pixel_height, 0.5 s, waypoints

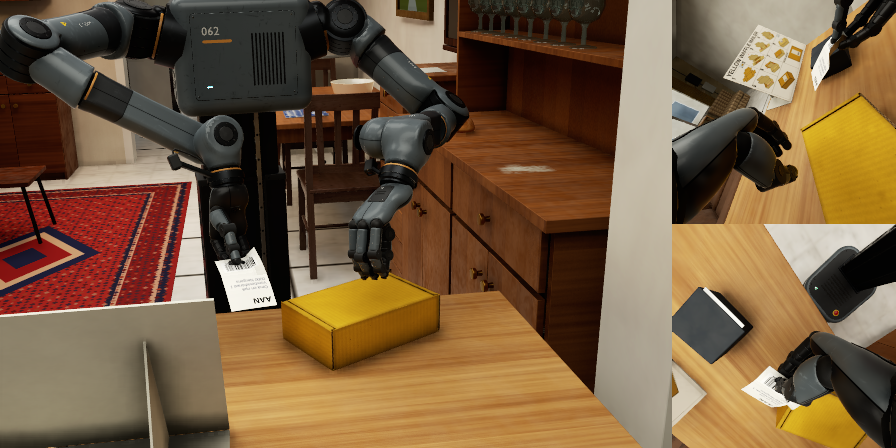R -182 434 1179, 34 49 -80, -19 87 46, 0, tips 16 42 122, 24 52 124, 6 53 124, -13 48 121. L 54 435 1136, 9 99 -14, 66 5 75, 24, tips 17 -27 124, 25 -68 125, 6 -67 124, -14 -67 121. Base. Camera 589, -1 30 95, 100 3 0

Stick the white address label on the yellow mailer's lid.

R306259145500487500500t506531484i498480490m500490495r500500500 L375267153500500500499t500500500i500500500m500501500r500500500 B500500500
